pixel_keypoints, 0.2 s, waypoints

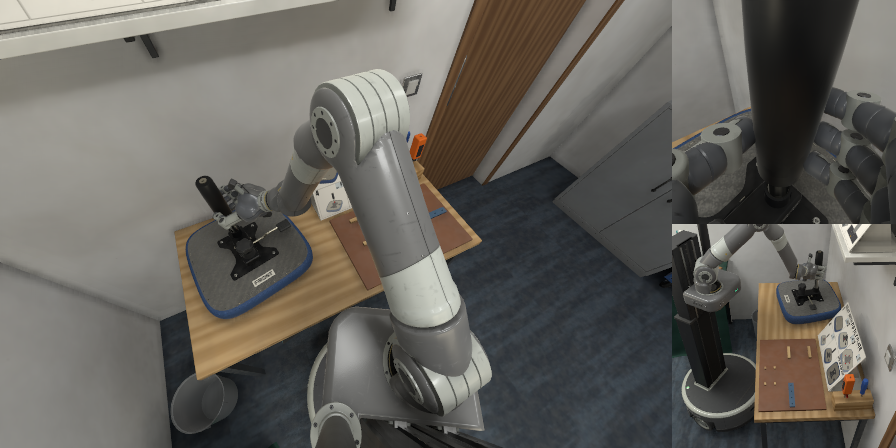R -360 -52 812, -88 7 46, 20 -83 51, 42, tips 0 -33 175, 30 31 178, 0 33 178, -30 29 178. Base. Head 5 57. Camera 932, 0 -54 -84

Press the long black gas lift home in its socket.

R414468501381490492392459507t500485500i500513500m500513500r500516500 B500500500
